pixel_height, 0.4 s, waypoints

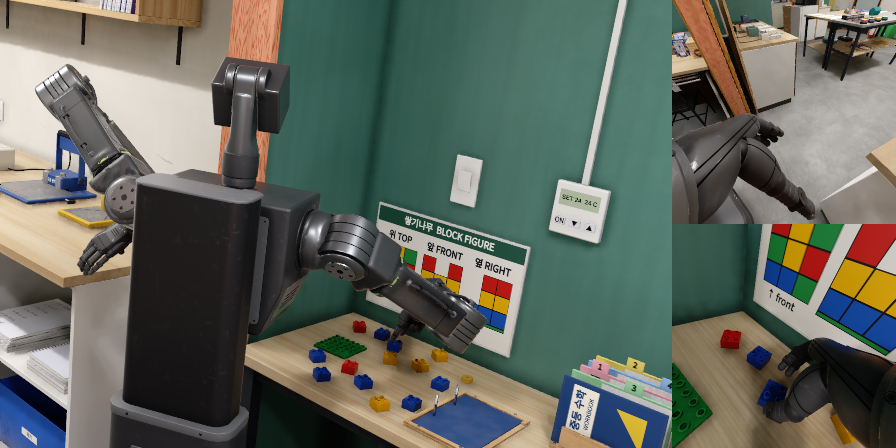R 249 747 1880, -36 92 14, 37 0 93, 44, tips 13 11 105, 20 67 106, 5 67 105, -9 34 55, -18 33 50. L -463 594 1744, -26 82 52, 71 -21 67, 81, tips 13 10 103, 18 -89 104, 3 -89 105, -11 -90 102, -24 -88 86. Base. Camera 790, 3 25 97, 99 -12 0

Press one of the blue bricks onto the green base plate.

R395341019500500500485t500507500i500491500m500492500r500500501l500500500 L101257196500500500500 B500500500
